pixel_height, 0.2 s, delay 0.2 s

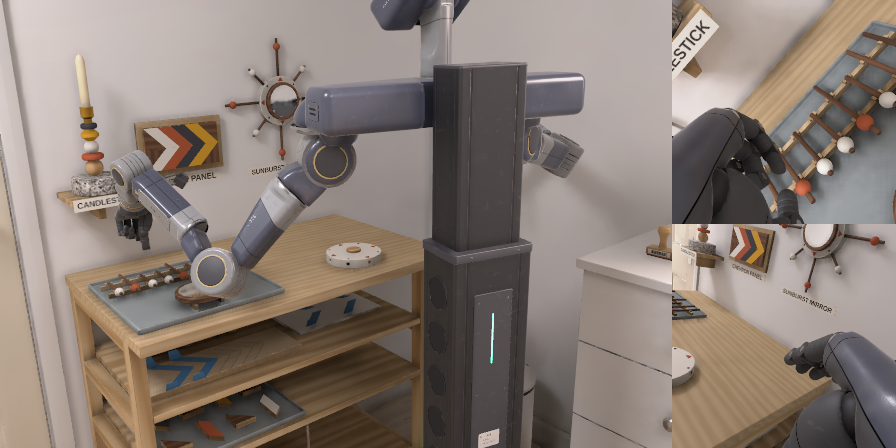R 344 382 1874, -52 80 -29, -84 -42 35, 96, tips 15 -12 123, 21 106 124, 4 106 125, -13 107 122, -28 104 102. L -457 455 1430, 0 100 0, 37 0 -93, 6, tips 18 -32 106, 18 -62 108, 6 -43 74, -10 -40 66, -21 -39 59. Base. Camera 580, -1 27 96, 100 3 0

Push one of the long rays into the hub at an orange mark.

R456174183 L145254111500500500501t500500500i500500500m500500500r500500500l501500500
